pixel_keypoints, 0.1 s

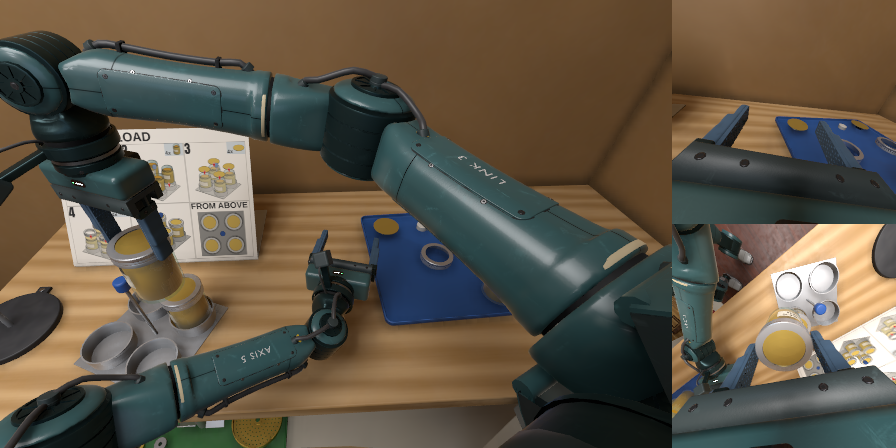R -265 24 413, 0 77 64, -95 -20 25, 72. L 27 34 622, 23 -63 74, 97 15 -17, 94. Base. Head -27 40. Camera 542, 0 -76 -65

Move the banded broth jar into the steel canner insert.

R222459472301581484250563471 L499594499 B500500500 E501500
